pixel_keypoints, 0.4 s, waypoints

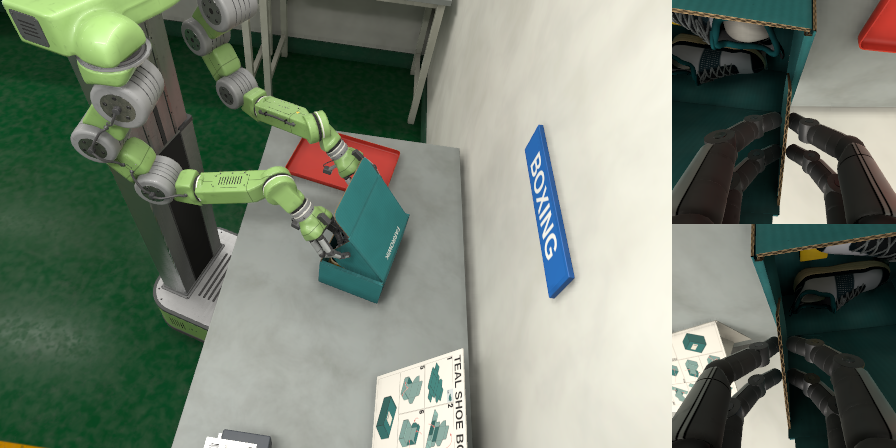R 20 72 1228, 64 66 39, 45 -74 50, 3, tips 18 -9 147, 18 10 147, -18 9 146, -18 -10 146. L 110 -105 1366, 65 63 42, 29 -72 63, 3, tips 18 9 146, 18 -10 147, -18 -9 146, -18 10 147. Base. Camera 2014, 7 -59 -80

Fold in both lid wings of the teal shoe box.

R472500514503545509504538506t500503499i500499500m500488495r500500500 L505408515534446506533450510t500498499i500500500m500510496r500500500 B500500500
